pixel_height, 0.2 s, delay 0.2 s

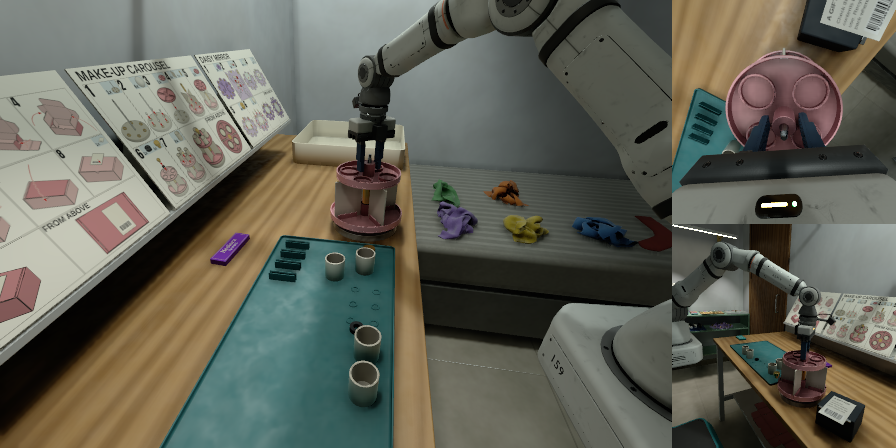R 93 303 842, -1 100 0, 88 1 47, 41. Camera 483, 1 50 87, 100 -2 0

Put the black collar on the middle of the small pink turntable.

R369154214500500500500
